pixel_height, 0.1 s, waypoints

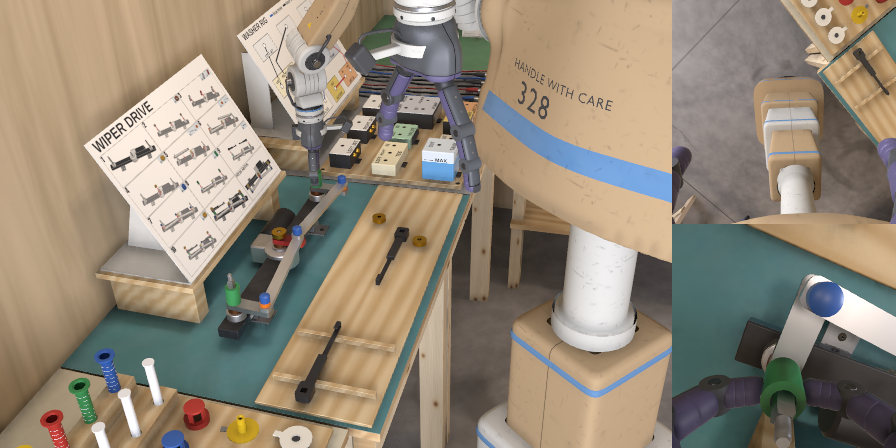R -102 831 1477, -1 100 -1, 0 -1 -100, 20, tips 0 -19 129, 0 17 130. L 69 389 738, 0 100 0, -54 0 84, 126, tips 0 75 146, 0 -74 147. Base. Camera 915, -4 54 84, 100 7 0

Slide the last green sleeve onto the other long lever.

R315179084501499500486t500506498i500489495 L425151526500500500500 B500500500
